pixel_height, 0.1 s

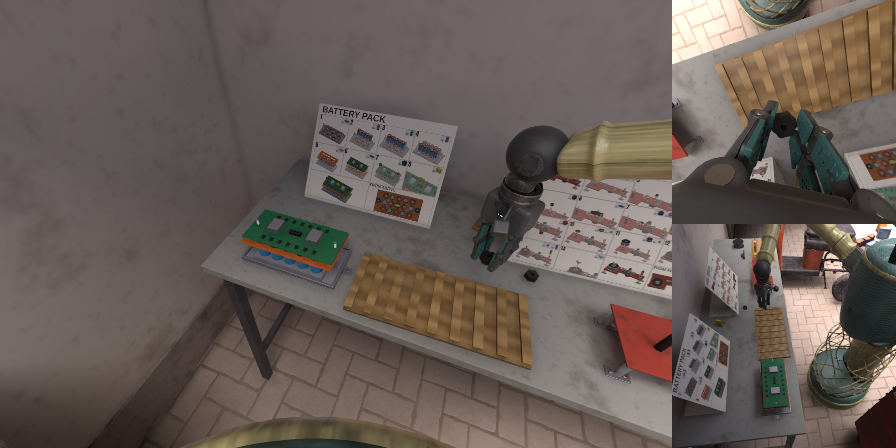R 317 489 430, 2 100 -1, -58 2 82, 27. Base. Camera 667, 0 68 73, 100 0 0

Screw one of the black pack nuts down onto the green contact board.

R460246177500469502483 B500500500
